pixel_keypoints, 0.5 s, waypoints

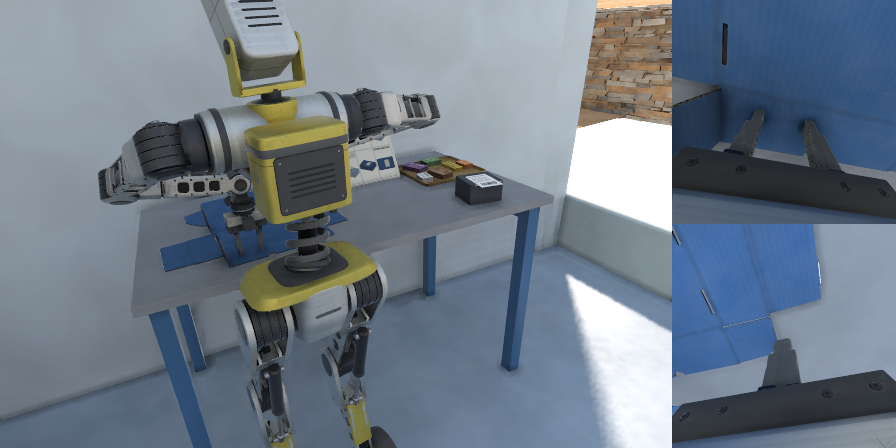R -9 -48 1296, 8 90 42, 89 -25 37, 0. L -251 73 1218, 8 90 42, 89 -25 37, 50. Base. Camera 575, -8 -90 -42

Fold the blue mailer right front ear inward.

R494441514494496514500493514 L408484503426534503404544503 B500500500
